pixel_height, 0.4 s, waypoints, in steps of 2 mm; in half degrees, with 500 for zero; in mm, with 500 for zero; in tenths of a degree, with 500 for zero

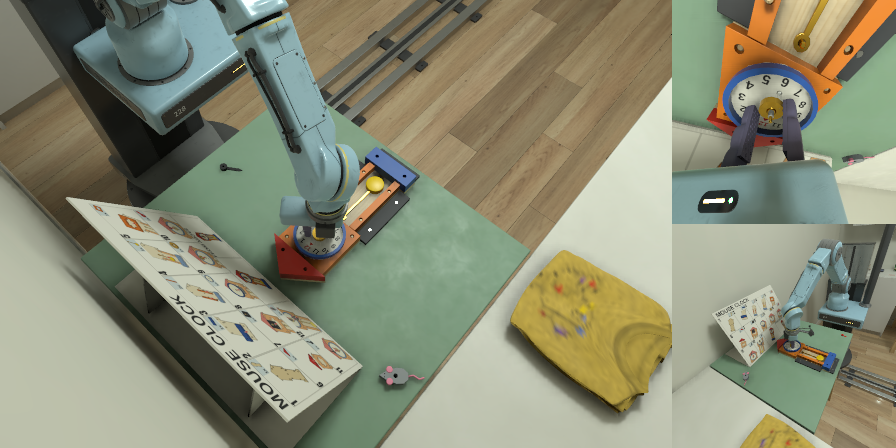R -4 806 402, 1 100 0, 100 -1 -6, 29. Base. Camera 1610, 1 89 46, 100 -1 0

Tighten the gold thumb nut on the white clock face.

R325232402500533500471 B500500500
